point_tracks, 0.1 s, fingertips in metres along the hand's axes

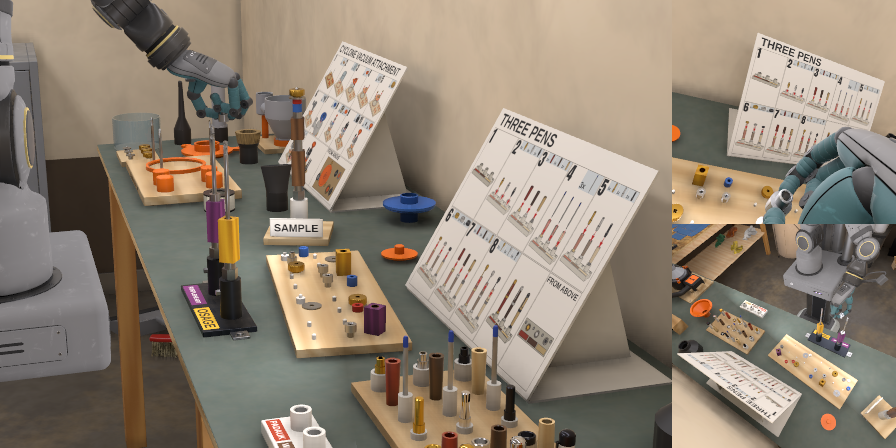R -155 -143 1557, 12 82 56, 96 6 -29, 5, tips 15 26 90, 15 50 91, 5 37 58. Base. Camera 1339, -1 -96 -28
0: (207.7, 41.8, 1.489)
1: (215.6, 119.9, 1.560)
2: (232.1, 120.5, 1.553)
3 thumb: (0.015, 0.026, 0.090)
4 index: (0.015, 0.050, 0.091)
5 middle: (0.005, 0.037, 0.058)
base: (0.000, 0.000, 0.000)

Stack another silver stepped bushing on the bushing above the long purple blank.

0: (194.0, 40.8, 1.492)
1: (205.8, 119.4, 1.561)
2: (220.1, 119.9, 1.553)
3 thumb: (0.015, 0.028, 0.090)
4 index: (0.016, 0.049, 0.091)
5 middle: (0.005, 0.036, 0.058)
